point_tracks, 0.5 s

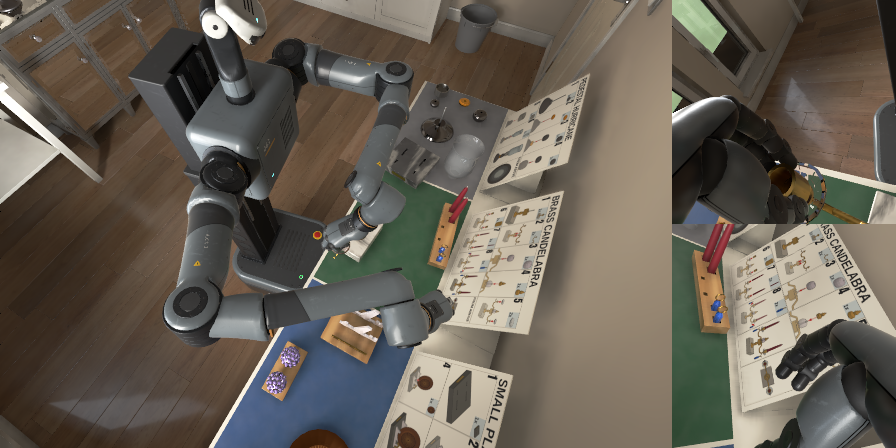R 205 209 762, 0 46 89, 89 -40 21, 60, tips 16 8 124, 27 85 124, 6 85 125, -13 40 66. L 12 44 880, 4 39 92, 95 -30 8, 25, tips 17 -26 124, 25 -67 125, 6 -67 125, -14 -43 56. Base. Camera 996, 0 -45 -89
0: (435.2, 298.4, 0.655)
1: (406.9, 318.5, 0.754)
2: (435.0, 303.0, 0.770)
3: (0.016, 0.008, 0.124)
4: (0.027, 0.085, 0.124)
5: (0.006, 0.085, 0.125)
6: (-0.013, 0.040, 0.066)
10: (338.0, 222.1, 0.770)
11: (347.1, 236.6, 0.882)
12: (331.7, 241.5, 0.878)
13: (0.017, -0.026, 0.124)
14: (0.025, -0.067, 0.125)
15: (0.006, -0.067, 0.125)
16: (-0.014, -0.043, 0.056)
base: (0.000, 0.000, 0.000)

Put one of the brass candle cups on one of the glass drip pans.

0: (435.2, 298.1, 0.655)
1: (406.9, 318.4, 0.754)
2: (435.0, 302.9, 0.770)
10: (339.1, 222.0, 0.772)
11: (342.6, 230.4, 0.892)
12: (335.9, 247.5, 0.873)
13: (0.018, -0.022, 0.124)
14: (0.025, -0.072, 0.125)
15: (0.006, -0.072, 0.124)
16: (-0.013, -0.042, 0.057)
